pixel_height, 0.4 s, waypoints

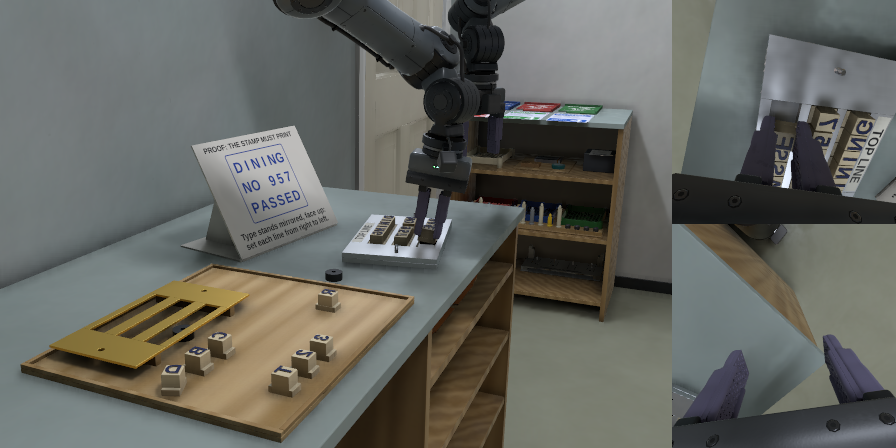R 287 269 1472, 0 100 0, 87 0 48, 74. L 149 338 1139, -14 99 3, -96 -14 24, 20. Base. Camera 382, 0 28 96, 100 1 0

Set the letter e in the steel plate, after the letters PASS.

R476148113 L428230038498500489490 B500500500
